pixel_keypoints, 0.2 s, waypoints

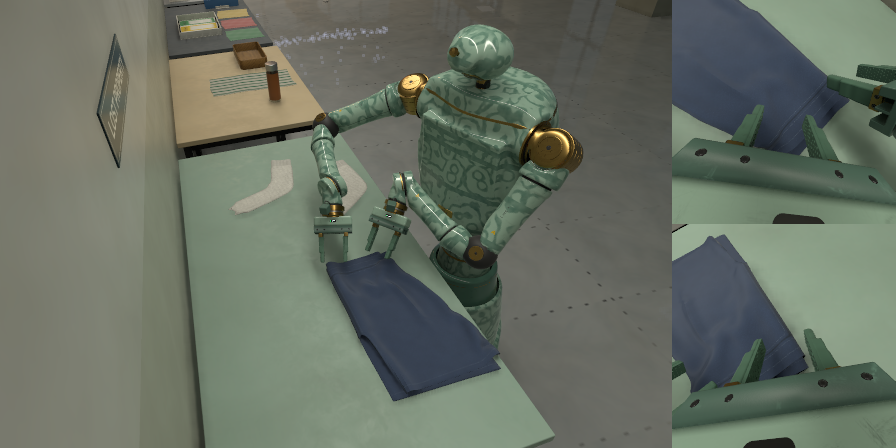R -6 100 1317, 2 99 -12, -100 3 3, 55. L 125 80 1332, -36 93 2, -83 -33 46, 55. Base. Camera 1791, -3 -78 -63

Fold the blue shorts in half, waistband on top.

R496492502 L556484512531534510553547511 B500500500
